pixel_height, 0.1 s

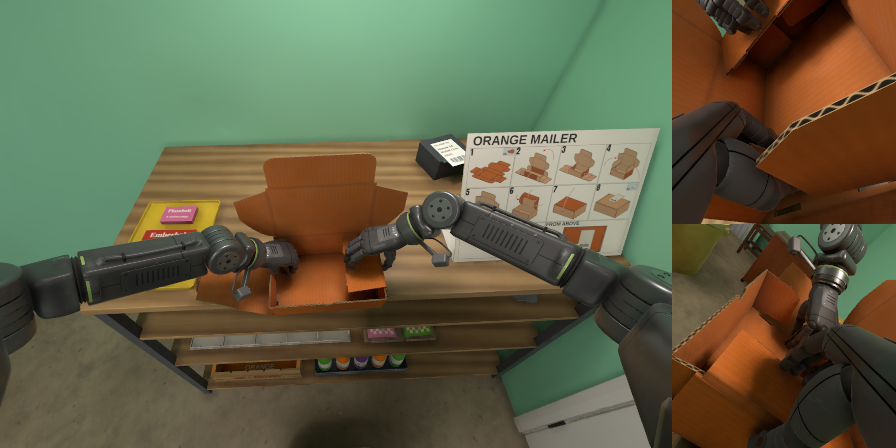R 70 555 359, -17 99 0, -98 -17 -2, 62, tips 12 4 105, 18 75 105, 4 82 107, -10 75 102, -23 76 91. L -114 615 382, 0 98 18, -91 8 -40, 0, tips 11 -34 103, 17 -44 105, 3 -43 105, -10 -43 102, -25 -42 92. Base. Head -3 49. Camera 630, 0 76 65, 100 0 0

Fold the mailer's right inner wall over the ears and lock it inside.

R369264075499500496483t500501500i501494500m500483499r500500500l500500500 L285270016499499500500t506469482i499517491m501512494r500502499l499502499 B500500500
